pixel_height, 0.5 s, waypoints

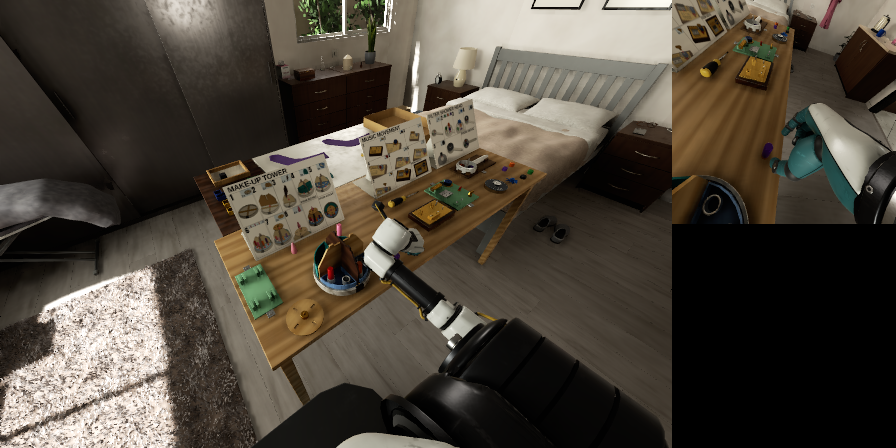R 190 605 524, -13 94 32, 92 -1 39, 26, tips 15 19 124, 15 76 126, 6 44 74, -9 40 66, -21 39 59. Base. Head -34 43. Camera 743, -2 69 73, 100 3 0

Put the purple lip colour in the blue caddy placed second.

R396255068500499500499t500500500i500499499m500500500r500500500l501500500 B500500500
